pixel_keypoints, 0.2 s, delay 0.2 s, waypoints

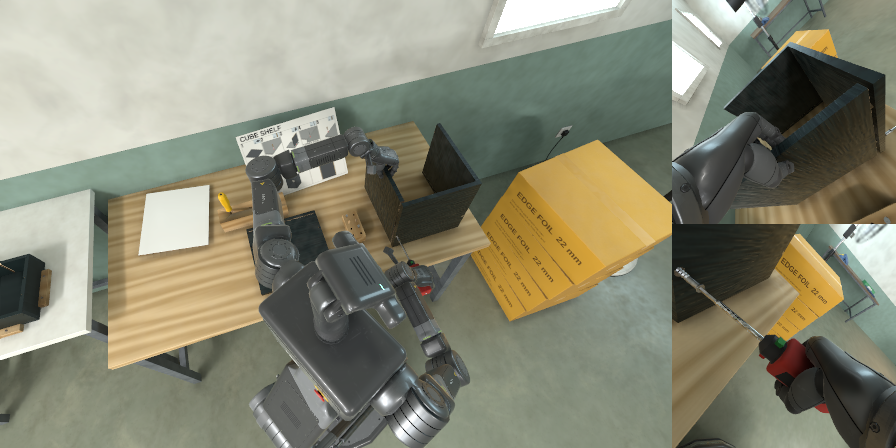R 294 213 1306, 3 52 86, 91 -36 19, 0, tips 17 38 120, 20 49 120, 5 43 119, -12 46 119, -28 62 109. L 182 -176 1273, 7 49 87, -96 26 -6, 8, tips 12 -31 124, 20 -54 125, 6 -54 125, -14 -53 122, -29 -53 110. Base. Camera 2033, -2 -51 -86

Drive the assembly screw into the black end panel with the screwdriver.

R583559503575582502579579502t501524490i499477487m500500499r500499499l501498500 L550396501547429501552427500t503454474i499526486m499511494r502506497l501502499 B500500500
